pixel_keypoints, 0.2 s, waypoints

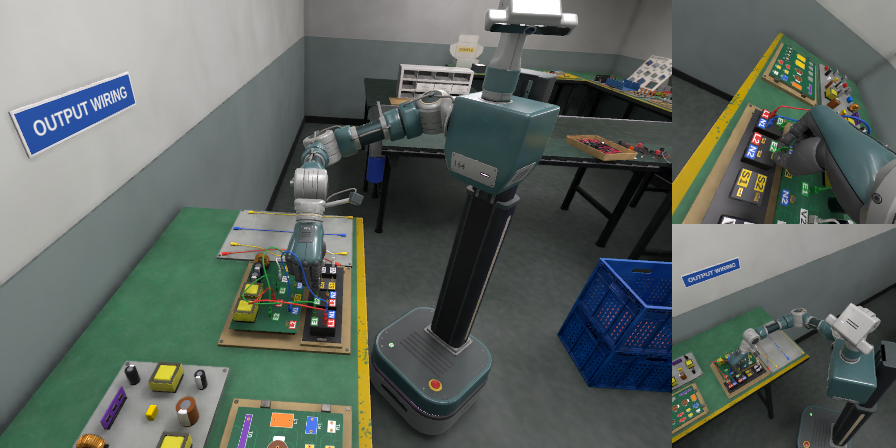R -43 133 795, 7 88 47, -15 48 -87, 0, tips 15 38 125, 16 55 126, 7 44 74, -10 40 66, -22 39 59. Base. Camera 1425, 5 -84 -54

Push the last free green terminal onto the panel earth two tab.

R474520500481584502479592502t501512496i502488496m500500499r500500499l501501498 B500500500
